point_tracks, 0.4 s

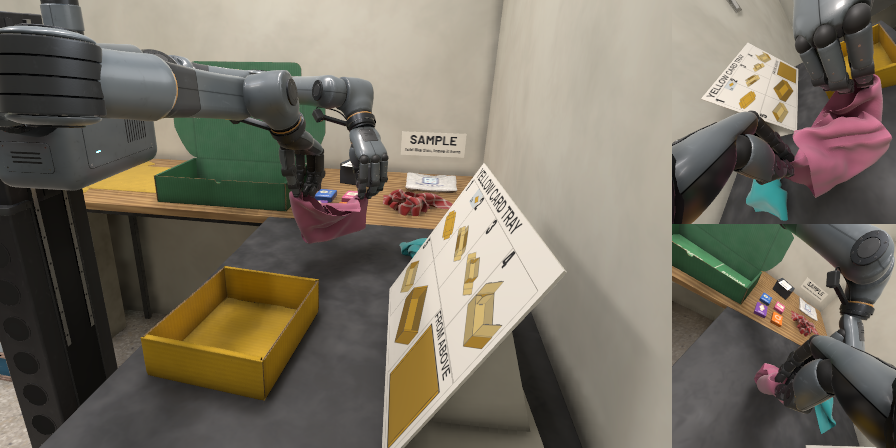R -76 -69 913, -1 93 36, 44 -31 84, 0, tips 17 42 121, 24 57 124, 6 56 124, -13 52 121. L 60 -73 994, -1 94 35, -34 -33 88, 0, tips 16 -38 125, 24 -53 125, 6 -53 127, -13 -47 121. Base. Camera 444, 1 -93 -35
0: (296.3, 128.7, 0.871)
1: (294.7, 190.1, 0.905)
2: (299.8, 187.6, 0.922)
3: (0.017, 0.042, 0.121)
4: (0.024, 0.057, 0.124)
5: (0.006, 0.056, 0.124)
6: (-0.013, 0.052, 0.121)
10: (363.9, 134.7, 0.952)
11: (360.5, 188.6, 1.003)
12: (364.1, 191.1, 0.985)
13: (0.016, -0.038, 0.125)
14: (0.024, -0.053, 0.125)
15: (0.006, -0.053, 0.127)
16: (-0.013, -0.047, 0.121)
base: (0.000, 0.000, 0.000)

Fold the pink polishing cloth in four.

0: (286.4, 113.4, 0.866)
1: (285.0, 175.8, 0.900)
2: (289.8, 173.6, 0.918)
3: (0.018, 0.046, 0.120)
4: (0.024, 0.052, 0.122)
5: (0.006, 0.054, 0.123)
10: (364.5, 117.3, 0.929)
11: (361.1, 173.1, 0.982)
12: (363.5, 175.6, 0.963)
13: (0.018, -0.056, 0.119)
14: (0.023, -0.043, 0.122)
15: (0.006, -0.046, 0.123)
16: (-0.013, -0.048, 0.121)
